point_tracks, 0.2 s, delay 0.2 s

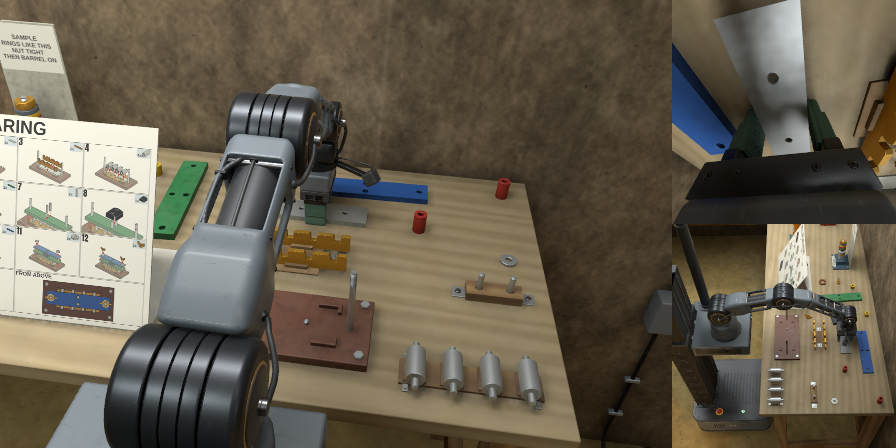R -34 -28 1134, -3 80 60, -14 59 -79, 53. Base. Camera 1522, 3 -80 -60
0: (318.1, 153.6, 1.062)
1: (320.4, 197.6, 1.163)
2: (314.2, 219.3, 1.105)
base: (0.000, 0.000, 0.000)

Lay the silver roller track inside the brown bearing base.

0: (318.3, 143.5, 1.039)
1: (320.3, 190.7, 1.136)
2: (314.7, 209.5, 1.086)
